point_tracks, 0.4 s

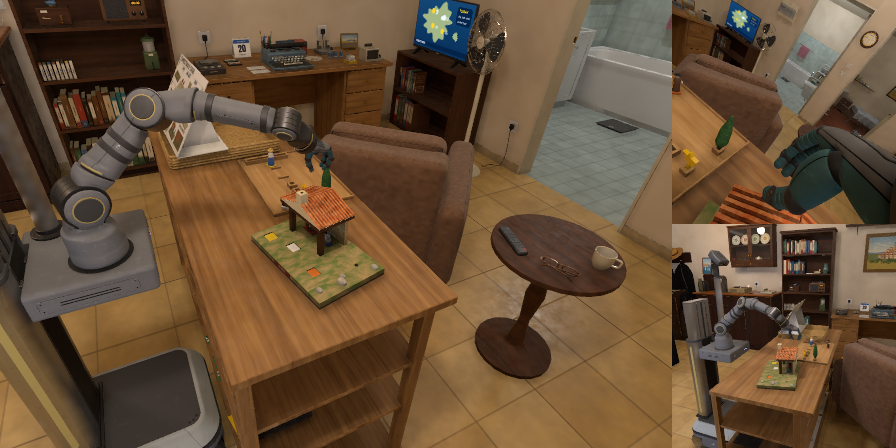R -54 -162 1149, -11 63 77, 84 -35 41, 22, tips 13 22 104, 18 57 105, 4 57 105. Base. Camera 752, 4 -82 -58
0: (319.4, 131.6, 1.057)
1: (309.6, 167.9, 1.141)
2: (322.4, 163.6, 1.158)
3: (0.013, 0.022, 0.104)
4: (0.018, 0.057, 0.105)
5: (0.004, 0.057, 0.105)
base: (0.000, 0.000, 0.000)

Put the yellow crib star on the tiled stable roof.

0: (319.0, 131.2, 1.059)
1: (309.3, 167.6, 1.142)
2: (322.1, 163.2, 1.159)
4: (0.018, 0.056, 0.105)
base: (0.000, 0.104, 0.000)
